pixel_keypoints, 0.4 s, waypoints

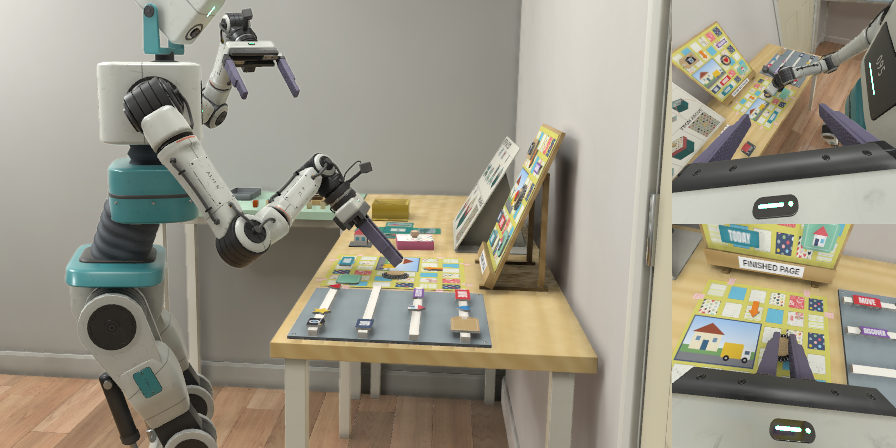R 131 76 1782, 66 75 4, -14 18 -97, 17. L -162 -324 1983, 39 76 -52, -87 11 -49, 128. Base. Camera 1236, 0 -98 -18

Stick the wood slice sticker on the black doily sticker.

R522499502559556502558562502 L417254500 B500500500
